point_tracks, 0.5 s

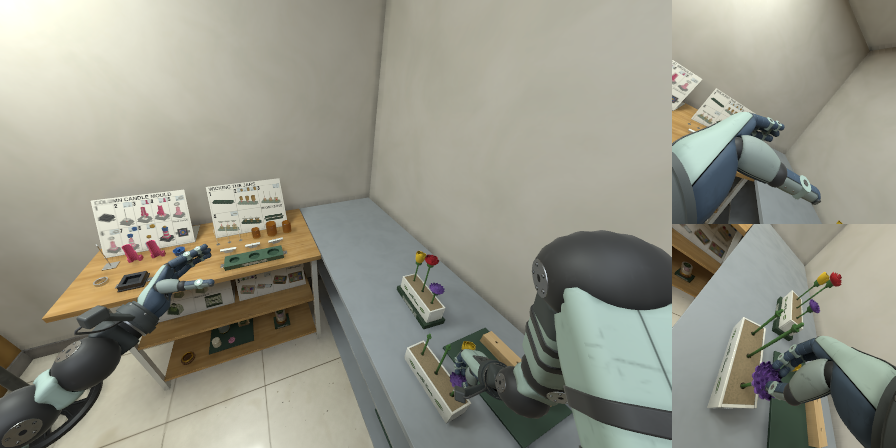R 313 378 551, -1 85 52, 15 -52 84, 16, tips 13 25 104, 20 54 106, 5 54 106, -8 34 55. L -263 83 453, 87 -33 36, 49 57 -66, 81, tips 13 10 103, 18 -89 104, 3 -89 105, -11 -90 102. Base. Camera 769, 0 -85 -53
0: (478.8, 349.7, 0.488)
1: (464.5, 385.1, 0.536)
2: (459.8, 369.0, 0.566)
3: (0.013, 0.025, 0.104)
4: (0.020, 0.054, 0.106)
5: (0.005, 0.054, 0.106)
6: (-0.008, 0.034, 0.055)
10: (134.0, 289.9, 0.410)
11: (207.7, 282.6, 0.419)
12: (202.5, 247.9, 0.486)
13: (0.013, 0.010, 0.103)
14: (0.018, -0.089, 0.104)
15: (0.003, -0.089, 0.105)
16: (-0.011, -0.090, 0.102)
base: (0.000, 0.000, 0.000)

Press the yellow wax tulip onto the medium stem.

0: (487.1, 333.6, 0.492)
1: (474.1, 376.5, 0.529)
2: (464.7, 344.9, 0.590)
3: (0.013, 0.005, 0.105)
4: (0.020, 0.074, 0.106)
5: (0.005, 0.075, 0.106)
10: (133.6, 290.1, 0.409)
11: (207.4, 282.7, 0.419)
12: (202.2, 247.9, 0.485)
